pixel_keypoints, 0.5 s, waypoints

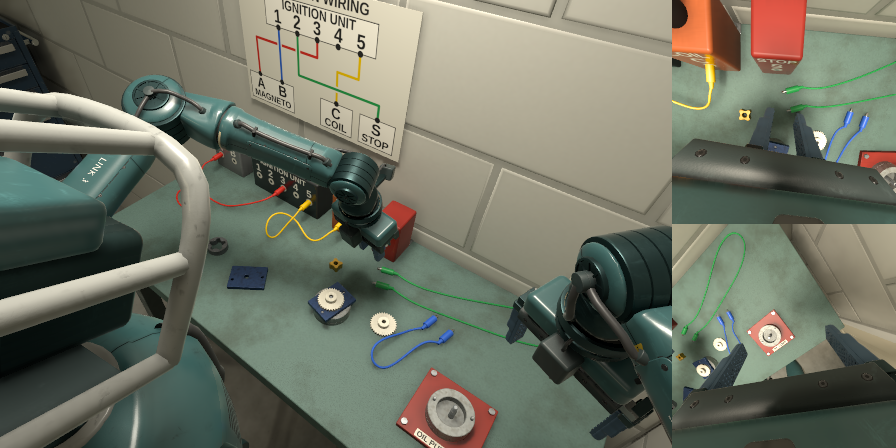R 244 170 450, 13 64 75, 46 63 -62, 110. L 67 46 763, 19 54 82, 68 53 -51, 29. Base. Camera 665, 3 -71 -70

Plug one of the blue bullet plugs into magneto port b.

R755653501 L597554417608618423586591427 B500500500
